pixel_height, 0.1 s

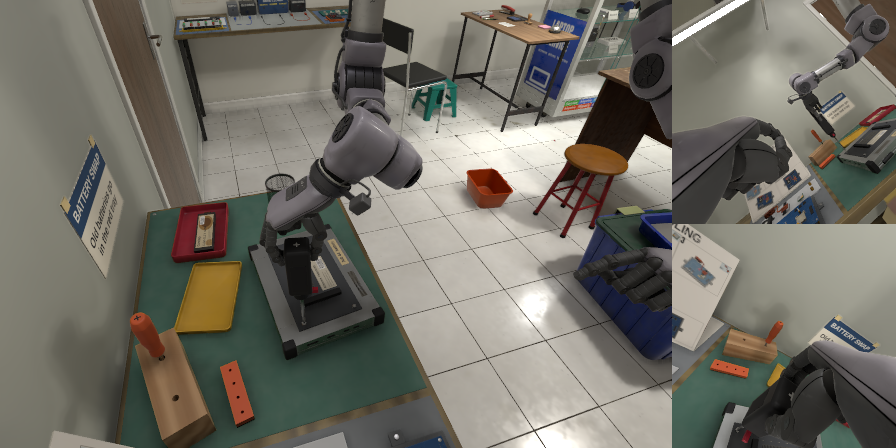R -68 445 427, 0 100 -2, -100 0 -9, 35, tips 15 18 124, 22 68 125, 5 69 126, -12 43 56, -28 40 50. L 394 445 341, -68 73 -8, 73 68 8, 0, tips 33 -78 95, 26 -110 121, 5 -40 64, -11 -38 59, -27 -36 55. Base. Camera 688, 0 66 75, 100 0 0

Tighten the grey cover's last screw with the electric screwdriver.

R296256238500500500485t504543483i498477492m500479490r500500500l500500500 L601296243t500500500i500499500m500500500r500500500l500500500
